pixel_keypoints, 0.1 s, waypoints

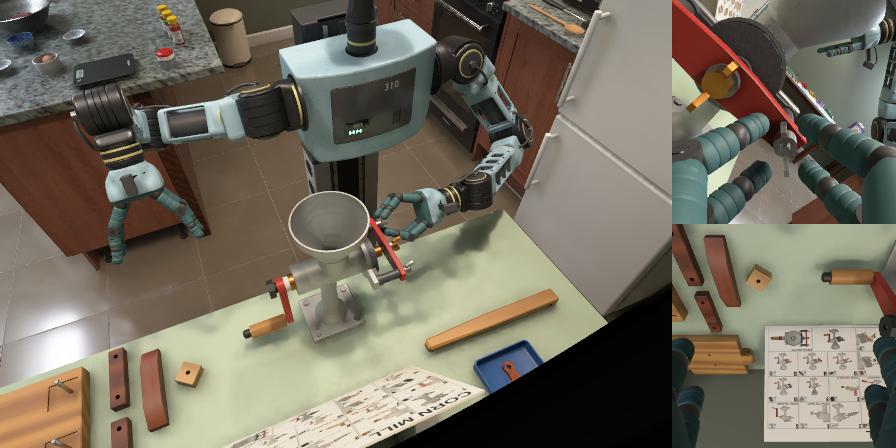R -301 27 711, 23 91 34, 93 -31 21, 112, tips 19 -66 131, 19 66 131, -19 66 131, -19 -66 131. L 102 -3 871, -93 31 -20, -29 -95 -14, 18, tips 19 16 130, 19 -17 131, -19 -16 131, -19 18 131. Base. Camera 832, -5 -65 -76

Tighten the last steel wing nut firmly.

R295422499283541500361504500t500500500i500500500m500500500r500500500 L602467503549478503555508504t500501501i500500499m500499500r500499500 B500500500
